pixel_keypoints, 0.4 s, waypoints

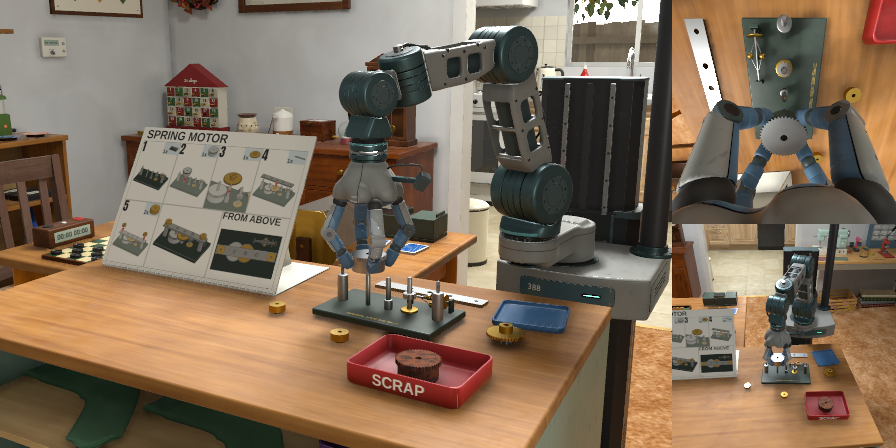R 52 55 1221, 1 97 23, -98 5 -18, 46, tips 0 -33 156, 32 0 156, 0 32 156, -32 0 156. Base. Camera 423, -1 -97 -23

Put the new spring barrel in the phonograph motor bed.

R531447502546554500515558503t500517493i473498487m501475488r527498488 B500500500
